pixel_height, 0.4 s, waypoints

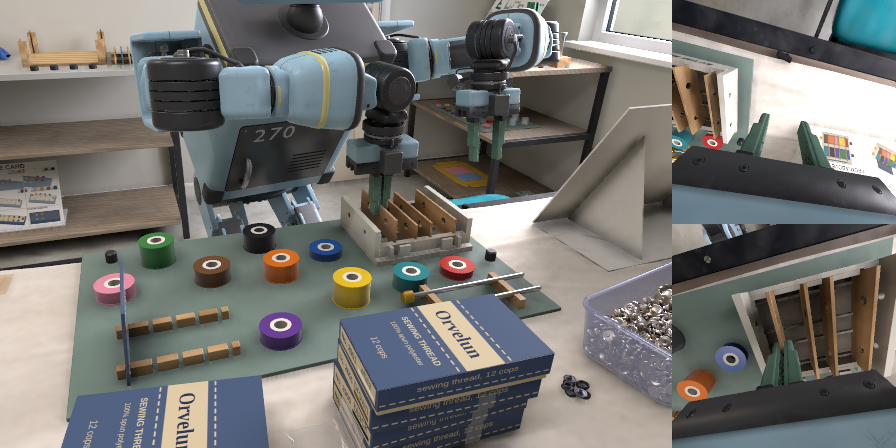R 84 384 864, 0 100 0, 94 0 35, 3. L 295 328 999, 6 99 -15, 94 0 35, 40. Base. Camera 454, 1 44 90, 100 -2 0

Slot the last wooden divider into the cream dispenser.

R377211061500500500497 L484153127 B500500500
